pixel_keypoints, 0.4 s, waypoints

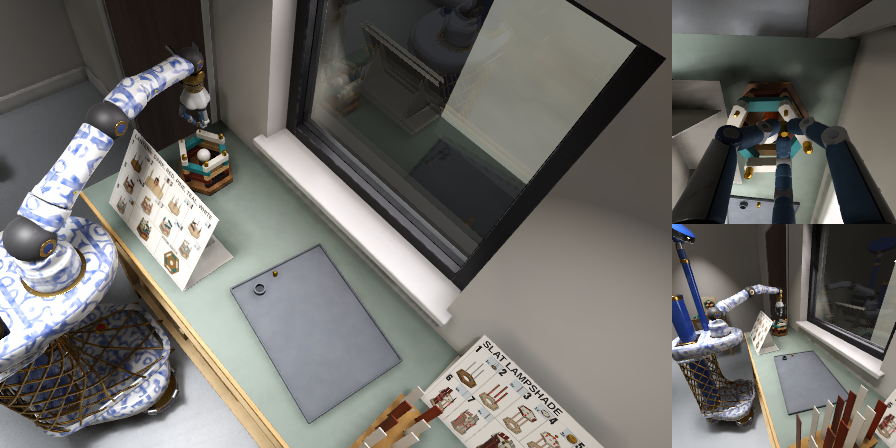R -461 -344 1616, -15 53 84, 95 -14 26, 11, tips 0 -13 146, 11 6 146, -13 7 146. Base. Camera 1423, 15 -53 -83

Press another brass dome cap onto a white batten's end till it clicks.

R359305500359346501366345500t500503499i495497497m505498497 B500503500
